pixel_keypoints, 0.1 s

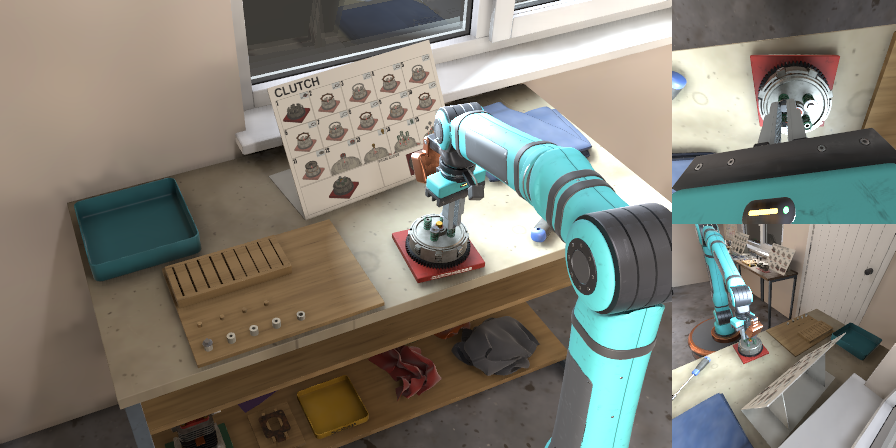R 235 -7 1546, 2 76 65, -86 34 -38, 10. Camera 1103, -2 -76 -65

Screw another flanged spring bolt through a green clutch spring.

R619423499619494496609493504
